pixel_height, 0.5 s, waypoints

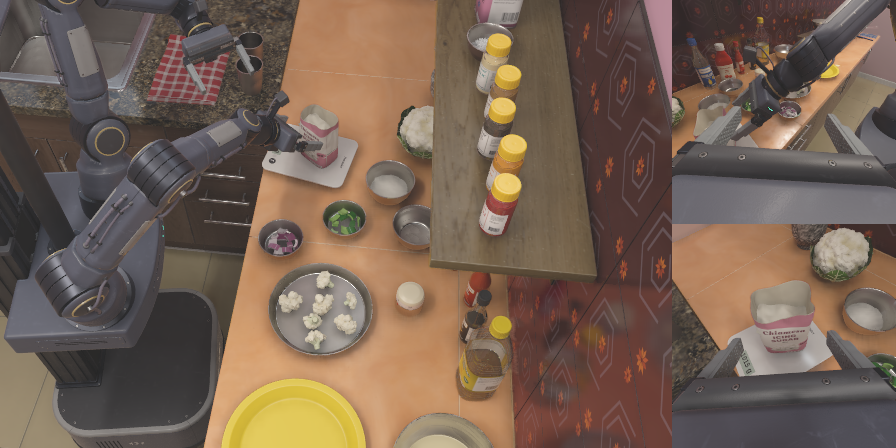R -65 1219 1138, 54 63 56, 72 0 -70, 110. L -232 1087 1179, 49 32 -81, -86 4 -50, 110. Camera 1374, 1 81 58, 100 -2 0

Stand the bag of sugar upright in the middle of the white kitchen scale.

R294132169500500500500 L226078287500500500500
